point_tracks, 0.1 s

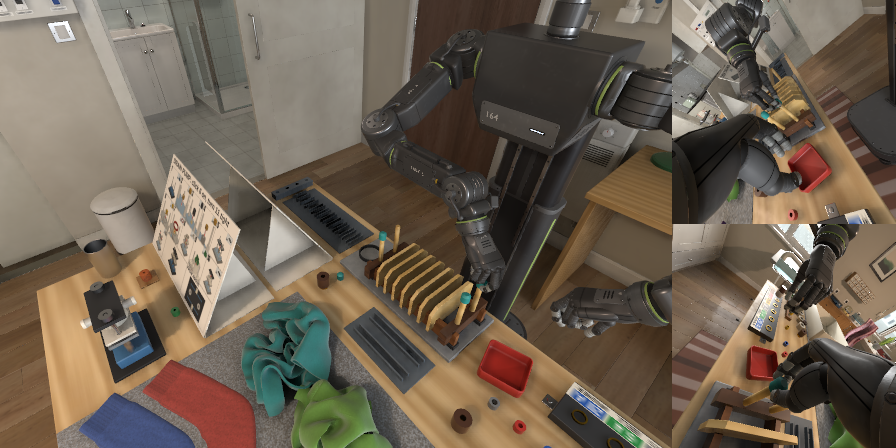R 310 122 736, 4 79 62, 36 57 -74, 10, tips 11 27 105, 20 50 106, 5 51 106, -8 36 47, -18 35 43. L 429 180 620, 2 77 64, 77 39 -50, 29, tips 13 -19 104, 20 -60 105, 5 -60 105, -8 -34 55, -18 -33 50. Base. Camera 734, -2 -76 -65
0: (495.4, 237.5, 0.662)
1: (476.7, 275.7, 0.747)
2: (486.3, 285.6, 0.724)
3: (0.011, 0.027, 0.105)
4: (0.020, 0.050, 0.106)
5: (0.005, 0.051, 0.106)
6: (-0.008, 0.036, 0.047)
7: (-0.018, 0.035, 0.043)
10: (607.4, 279.2, 0.544)
11: (590.7, 331.6, 0.608)
12: (560.4, 316.9, 0.632)
13: (0.013, -0.019, 0.104)
14: (0.020, -0.060, 0.105)
15: (0.005, -0.060, 0.105)
16: (-0.008, -0.034, 0.055)
17: (-0.018, -0.033, 0.050)
base: (0.000, 0.000, 0.000)

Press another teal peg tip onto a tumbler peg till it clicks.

0: (495.2, 239.6, 0.664)
1: (478.2, 279.0, 0.746)
2: (484.5, 285.6, 0.731)
3: (0.015, 0.053, 0.094)
4: (0.017, 0.036, 0.100)
5: (0.005, 0.039, 0.100)
10: (607.4, 279.3, 0.544)
11: (590.7, 331.7, 0.608)
12: (560.2, 316.9, 0.632)
16: (-0.008, -0.034, 0.054)
17: (-0.018, -0.033, 0.049)
